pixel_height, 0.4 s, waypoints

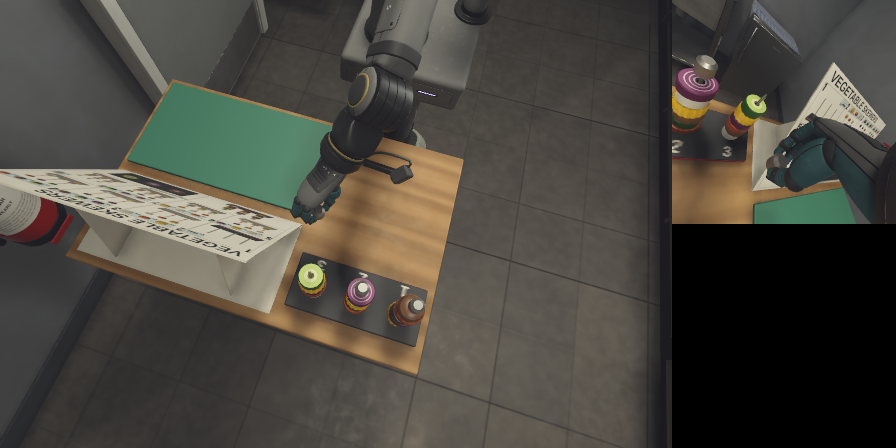R -21 531 215, 0 100 1, -82 0 -57, 15, tips 13 25 104, 18 53 106, 3 52 105. Base. Camera 690, 1 94 34, 100 -1 0

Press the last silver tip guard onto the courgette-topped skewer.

R308253202499471500485t502516495i499488496m501495498 B500500500
